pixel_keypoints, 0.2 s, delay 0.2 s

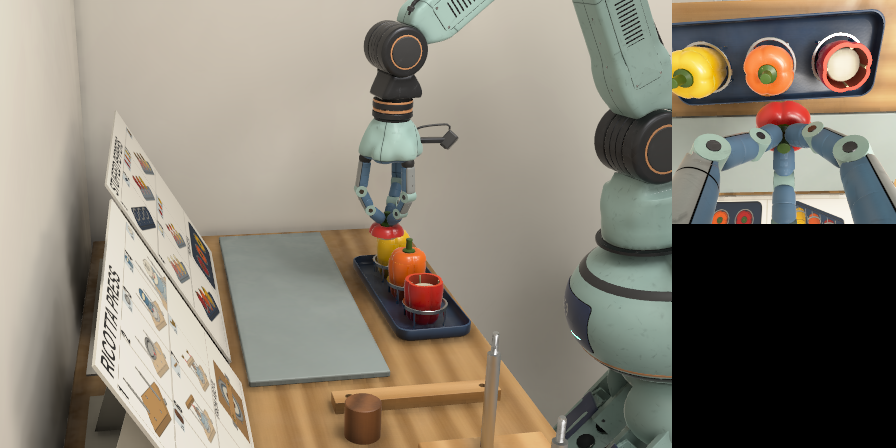R 79 -15 1439, -2 94 33, -36 30 -88, 5, tips 0 -10 146, 9 5 146, -10 6 146. Camera 616, 2 -94 -33

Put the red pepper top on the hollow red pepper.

R580396460578512459574518462t500508496i490494494m510494494
